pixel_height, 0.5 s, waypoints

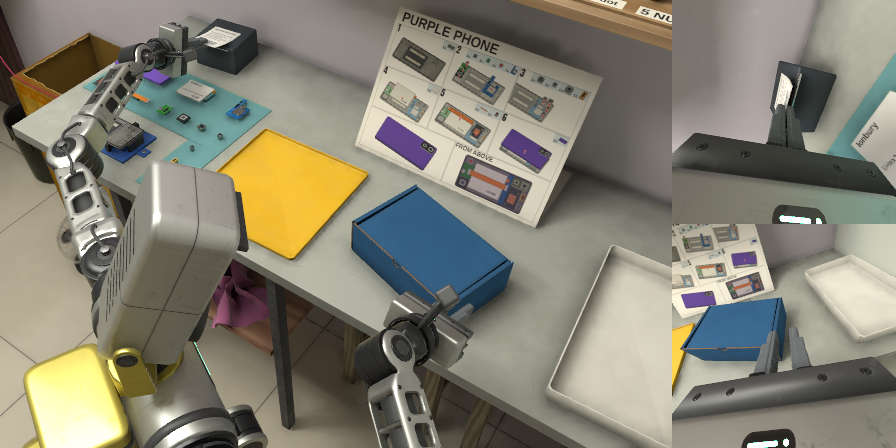R 190 818 588, 59 42 68, 76 0 -66, 16. L -316 875 1399, 51 31 80, -14 95 -27, 0. Base. Camera 973, 1 73 68, 100 -1 0

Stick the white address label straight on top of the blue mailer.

R457306155500500500501 L190044145499503501499 B500500500
